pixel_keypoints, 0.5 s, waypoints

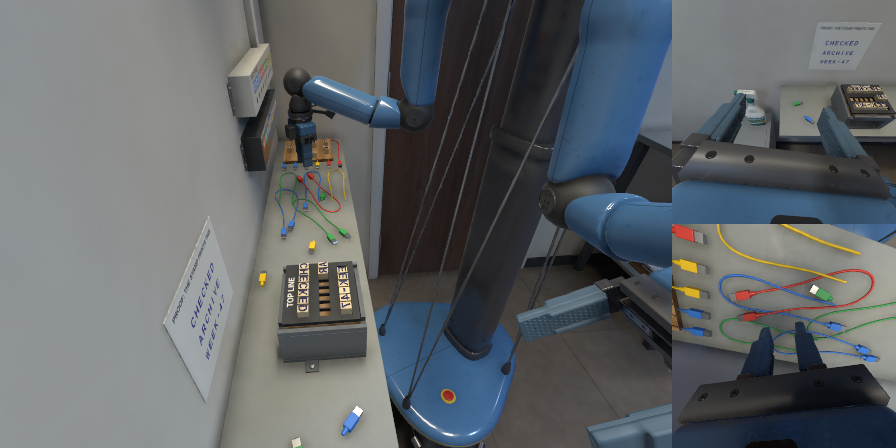R -94 -194 1026, 3 81 59, 48 50 -72, 30. L 182 118 268, -89 40 22, 2 -46 89, 94. Base. Camera 552, -3 -80 -59

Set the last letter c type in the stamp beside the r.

R465330605462382591475386607 L882646500 B500500500
